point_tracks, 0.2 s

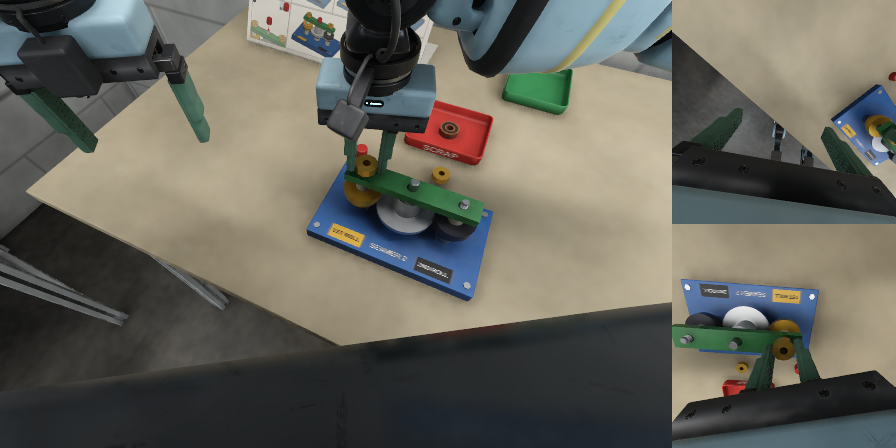R 40 -81 391, 1 50 86, -99 -11 7, 28. L -205 -97 323, 0 50 86, 99 -11 6, 110. Camera 416, 0 -50 -86
0: (375.9, 73.5, 0.287)
1: (384.7, 161.7, 0.389)
2: (347.3, 158.3, 0.393)
10: (51.1, 6.0, 0.219)
11: (204.4, 126.8, 0.327)
12: (78.5, 137.8, 0.319)

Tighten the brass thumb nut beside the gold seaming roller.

0: (374.5, 73.9, 0.287)
1: (377.6, 166.5, 0.385)
2: (352.5, 153.7, 0.396)
10: (50.7, 6.7, 0.220)
11: (204.0, 127.1, 0.328)
12: (78.3, 138.2, 0.319)
